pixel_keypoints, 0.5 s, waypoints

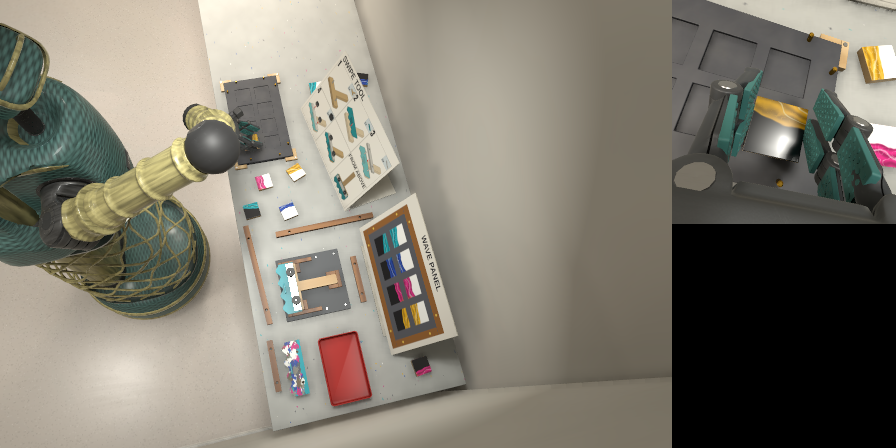R -279 -288 1706, 58 12 80, 22 93 -30, 49. Base. Camera 1601, 7 -33 -94

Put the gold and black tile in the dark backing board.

R391357502416360501418383502 B500500500
